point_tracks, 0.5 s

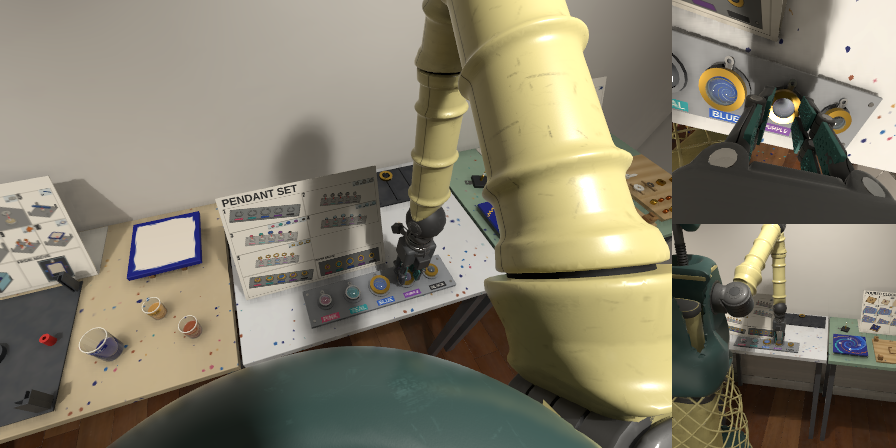R 201 135 877, 0 63 78, 96 -23 18, 33. Base. Head -16 51. Camera 1639, 0 -63 -78
0: (414.8, 246.5, 0.784)
1: (397.7, 273.5, 0.873)
2: (415.0, 268.6, 0.882)
base: (0.000, 0.000, 0.000)
head: (-0.282, 0.892)

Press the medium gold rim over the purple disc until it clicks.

0: (413.6, 250.3, 0.797)
1: (396.8, 276.5, 0.885)
2: (413.9, 271.7, 0.894)
